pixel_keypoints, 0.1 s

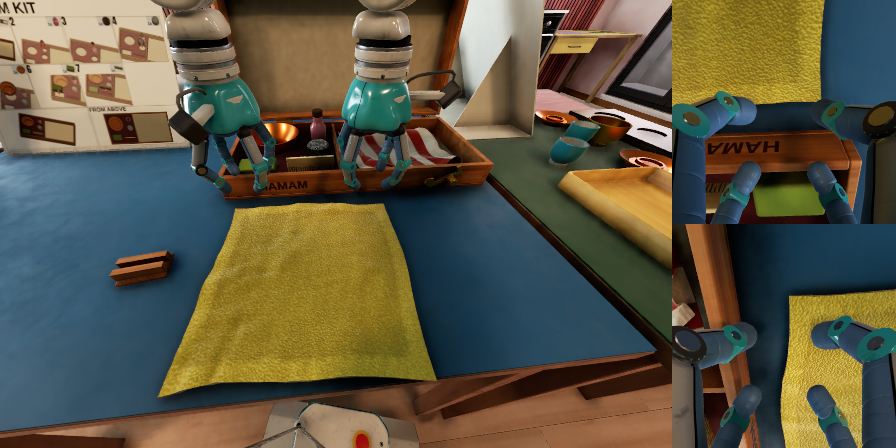R 50 -78 343, 0 70 71, -67 53 -53, 50, tips 0 -32 123, 32 0 123, 0 32 123, -31 0 123. L -136 -72 336, 0 71 71, -67 53 -52, 50, tips 0 32 123, 32 0 123, 0 -32 123, -32 0 123. Base. Head 8 45. Camera 253, 0 -71 -71

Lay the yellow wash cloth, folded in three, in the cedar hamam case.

R539301518541418509516444517t500500500i500500500m500500500r500500500 L379303516387451511428421511t500500500i500500500m500499500r500500500 B500500500
